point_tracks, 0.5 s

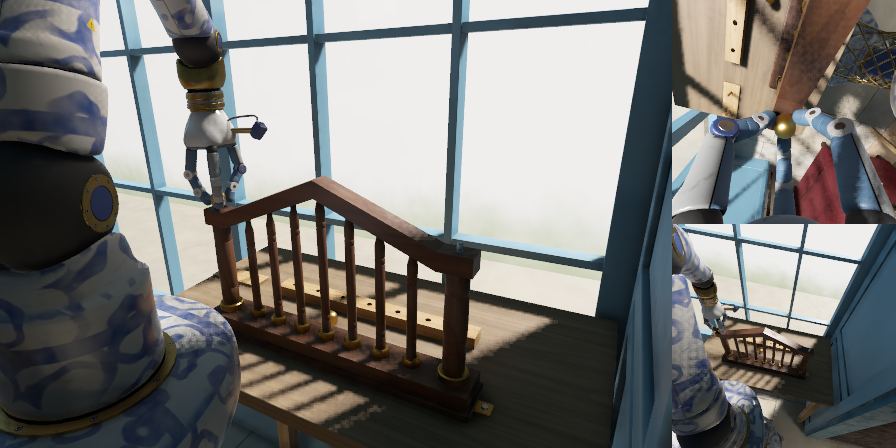R -206 -48 799, 4 94 33, -70 27 -66, 23, tips 0 -19 147, 18 10 147, -17 10 147. Base. Camera 473, -4 -94 -34
0: (208.1, 126.6, 0.759)
1: (227.9, 193.1, 0.813)
2: (206.5, 198.7, 0.785)
3: (0.000, -0.019, 0.147)
4: (0.018, 0.010, 0.147)
5: (-0.017, 0.010, 0.147)
base: (0.000, 0.000, 0.000)

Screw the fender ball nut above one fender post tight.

0: (208.3, 126.9, 0.759)
1: (223.8, 196.4, 0.797)
2: (210.7, 196.0, 0.802)
3: (0.000, -0.007, 0.140)
4: (0.000, 0.001, 0.137)
5: (0.000, 0.000, 0.137)
